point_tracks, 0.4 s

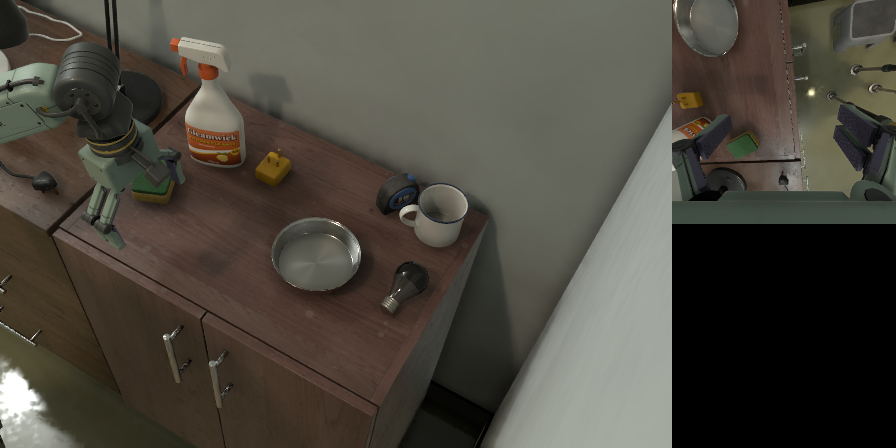R -272 -20 1056, 7 60 80, -60 67 -44, 120. Camera 1055, 5 -60 -80
0: (119.9, 152.8, 0.960)
1: (179.5, 177.9, 1.086)
2: (109.7, 242.0, 1.025)

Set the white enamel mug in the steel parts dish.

0: (174.1, 142.0, 0.990)
1: (231.7, 165.7, 1.113)
2: (175.9, 234.2, 1.049)
